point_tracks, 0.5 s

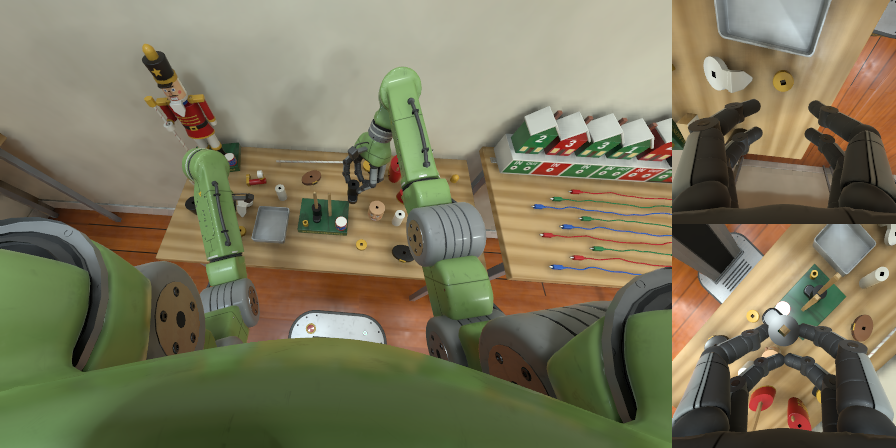R 64 -116 701, -26 61 75, -66 -68 33, 27, tips 19 -21 146, 18 22 146, -18 7 142, -18 -7 142. L -340 -16 778, -20 44 87, 10 90 -43, 53, tips 19 35 147, 18 -34 146, -18 -34 147, -18 34 147. Base. Camera 805, 0 -43 -90
0: (373.8, 145.4, 0.611)
1: (363.7, 186.8, 0.694)
2: (352.1, 176.2, 0.709)
3: (0.019, -0.021, 0.146)
4: (0.018, 0.022, 0.146)
5: (-0.018, 0.007, 0.142)
6: (-0.018, -0.007, 0.142)
10: (217.7, 197.6, 0.673)
11: (224.5, 228.6, 0.763)
12: (226.6, 207.8, 0.794)
13: (0.019, 0.035, 0.147)
14: (0.018, -0.034, 0.146)
15: (-0.018, -0.034, 0.147)
16: (-0.018, 0.034, 0.147)
base: (0.000, 0.000, 0.000)

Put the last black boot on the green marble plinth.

0: (361.3, 141.3, 0.606)
1: (350.6, 181.9, 0.690)
2: (342.7, 174.5, 0.701)
3: (0.019, -0.009, 0.142)
4: (0.018, 0.006, 0.141)
5: (-0.018, 0.004, 0.140)
6: (-0.018, -0.004, 0.140)
10: (222.1, 200.3, 0.693)
11: (228.2, 230.4, 0.782)
12: (230.2, 209.8, 0.814)
13: (0.019, 0.034, 0.147)
15: (-0.018, -0.034, 0.146)
16: (-0.018, 0.035, 0.147)
